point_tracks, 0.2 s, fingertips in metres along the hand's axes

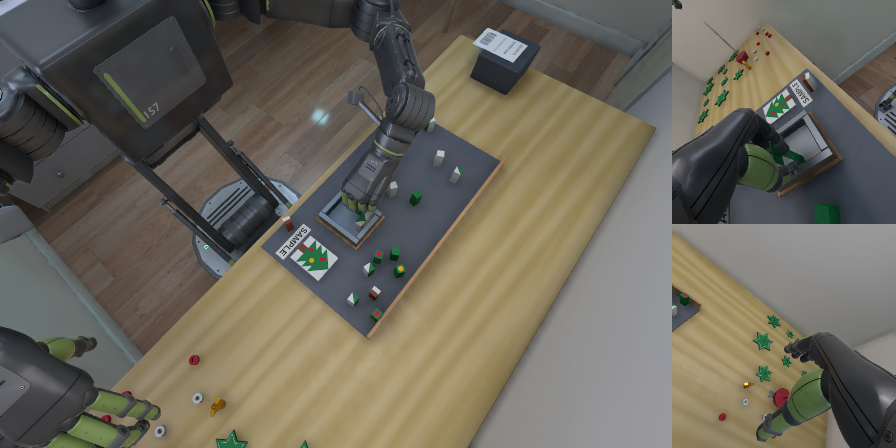R -251 177 368, 4 39 92, 77 58 -28, 96, tips 15 -12 123, 21 106 124, 4 106 125, -13 107 122, -28 104 102. L 47 -48 687, 3 42 91, 66 -69 30, 7, tips 15 -31 125, 15 -63 126, 7 -44 69, -10 -40 61, -22 -40 55. Base. Camera 672, -4 -40 -92
0: (14.0, 385.7, 0.258)
1: (86.1, 343.8, 0.385)
2: (144.7, 416.9, 0.352)
3 thumb: (0.015, -0.012, 0.123)
4 index: (0.021, 0.106, 0.124)
5 middle: (0.004, 0.106, 0.125)
6 ring: (-0.013, 0.107, 0.122)
7 little: (-0.028, 0.104, 0.102)
10: (359.5, 167.8, 0.578)
11: (361.3, 196.0, 0.691)
12: (353.1, 204.5, 0.683)
13 thumb: (0.015, -0.031, 0.125)
14 index: (0.015, -0.063, 0.126)
15 middle: (0.007, -0.044, 0.069)
16 ring: (-0.010, -0.040, 0.061)
17 little: (-0.022, -0.040, 0.055)
base: (0.000, 0.000, 0.000)

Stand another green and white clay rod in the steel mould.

0: (14.3, 385.6, 0.258)
1: (86.1, 343.8, 0.385)
2: (144.9, 416.9, 0.352)
10: (359.6, 167.5, 0.577)
11: (362.0, 195.2, 0.691)
12: (352.6, 205.0, 0.682)
13 thumb: (0.015, -0.030, 0.125)
14 index: (0.014, -0.067, 0.126)
15 middle: (0.007, -0.044, 0.070)
16 ring: (-0.010, -0.040, 0.062)
17 little: (-0.022, -0.040, 0.056)
